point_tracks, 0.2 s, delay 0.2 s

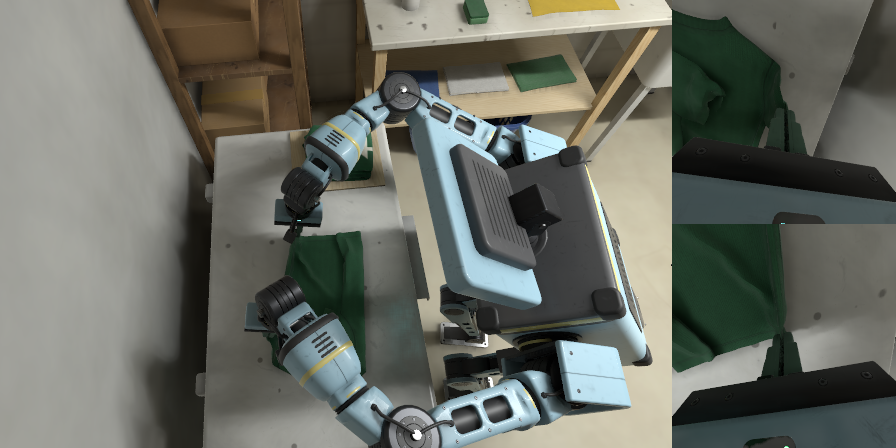R -104 20 1177, -15 47 87, -99 -6 -13, 3. L -146 234 1000, -23 47 86, -97 -10 -20, 3. Base. Camera 1940, -3 -48 -88
0: (298.0, 207.4, 1.073)
1: (298.9, 231.1, 1.179)
2: (290.0, 230.6, 1.176)
10: (274.1, 314.1, 0.897)
11: (262.7, 330.2, 0.998)
12: (273.1, 330.7, 1.002)
base: (0.000, 0.000, 0.000)

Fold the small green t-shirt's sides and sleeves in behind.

0: (310.8, 206.6, 1.070)
1: (305.4, 230.1, 1.175)
2: (295.9, 229.1, 1.169)
10: (301.6, 312.4, 0.888)
11: (284.2, 328.4, 0.986)
12: (293.8, 329.1, 0.992)
